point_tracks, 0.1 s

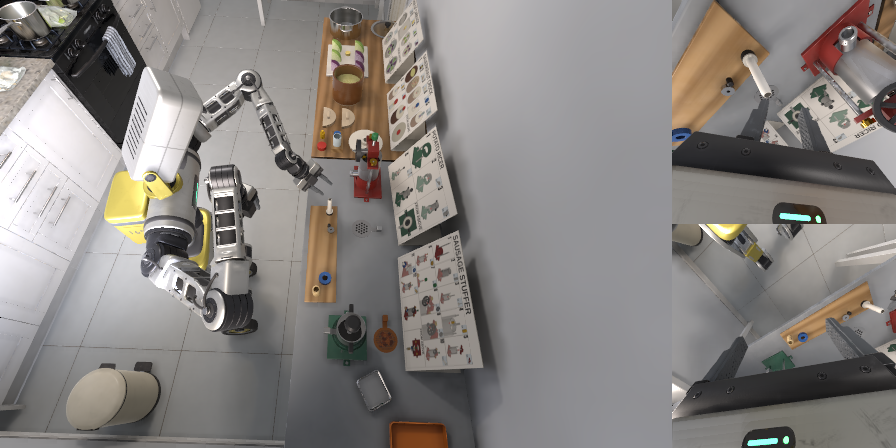R -261 -5 883, -3 48 88, 38 -81 45, 110. L -44 -145 1206, 63 39 67, 65 -74 -18, 42. Base. Camera 1161, 3 -48 -88
0: (234.3, 198.7, 0.777)
1: (233.2, 239.9, 0.854)
2: (256.1, 203.8, 0.912)
10: (302.6, 171.2, 1.126)
11: (329.0, 180.5, 1.200)
12: (318.9, 192.3, 1.212)
base: (0.000, 0.000, 0.000)

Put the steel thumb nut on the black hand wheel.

0: (234.3, 198.8, 0.777)
1: (233.2, 240.0, 0.854)
2: (256.1, 203.8, 0.912)
10: (306.8, 180.9, 1.111)
11: (327.8, 193.2, 1.203)
12: (315.2, 202.2, 1.210)
